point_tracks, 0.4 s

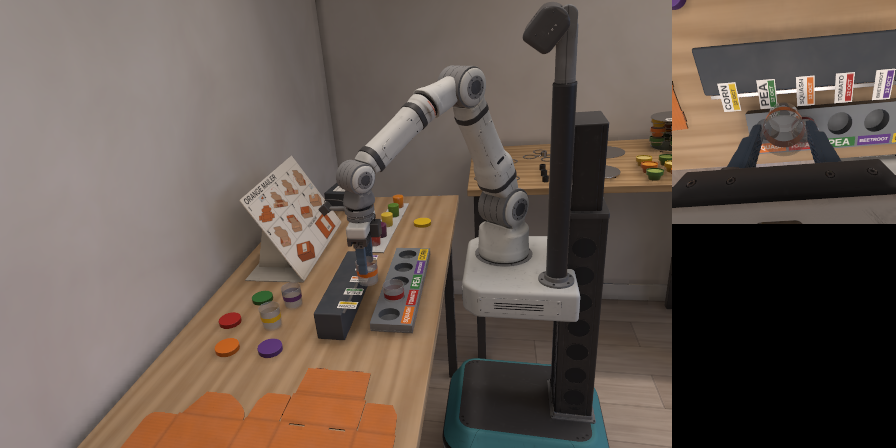R 73 96 1240, 13 91 40, 27 -42 87, 53. Base. Camera 730, -13 -91 -39
0: (359.5, 217.5, 1.191)
1: (361.6, 269.5, 1.208)
2: (368.0, 255.0, 1.271)
base: (0.000, 0.000, 0.000)

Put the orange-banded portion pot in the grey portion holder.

0: (379.0, 236.3, 1.156)
1: (381.1, 289.4, 1.174)
2: (386.5, 274.1, 1.235)
